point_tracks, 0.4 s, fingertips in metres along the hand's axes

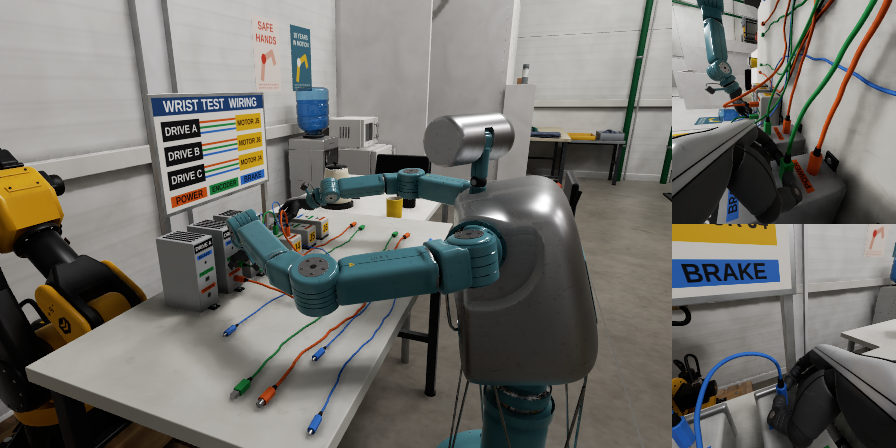R -203 -9 1536, -65 76 -7, -44 -30 85, 2, tips 19 34 107, 19 58 108, 7 45 63. L -275 112 1176, -61 63 49, -43 26 -86, 4, tips 20 -33 107, 18 -59 108, 7 -45 63. Base. Camera 530, -2 -95 -30
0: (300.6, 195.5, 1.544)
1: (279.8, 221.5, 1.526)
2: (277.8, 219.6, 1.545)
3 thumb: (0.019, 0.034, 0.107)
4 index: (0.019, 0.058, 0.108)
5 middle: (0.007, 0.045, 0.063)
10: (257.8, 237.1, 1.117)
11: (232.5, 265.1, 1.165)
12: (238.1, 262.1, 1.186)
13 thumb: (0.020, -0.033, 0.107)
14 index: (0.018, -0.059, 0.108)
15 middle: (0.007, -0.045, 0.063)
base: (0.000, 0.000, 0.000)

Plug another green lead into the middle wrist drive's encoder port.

0: (300.6, 194.9, 1.542)
1: (279.7, 220.9, 1.526)
2: (277.9, 219.3, 1.543)
3 thumb: (0.020, 0.059, 0.089)
4 index: (0.023, 0.034, 0.090)
5 middle: (0.007, 0.045, 0.062)
10: (258.7, 237.2, 1.116)
11: (233.8, 265.1, 1.166)
12: (238.3, 262.6, 1.183)
13 thumb: (0.022, -0.062, 0.087)
14 index: (0.025, -0.033, 0.087)
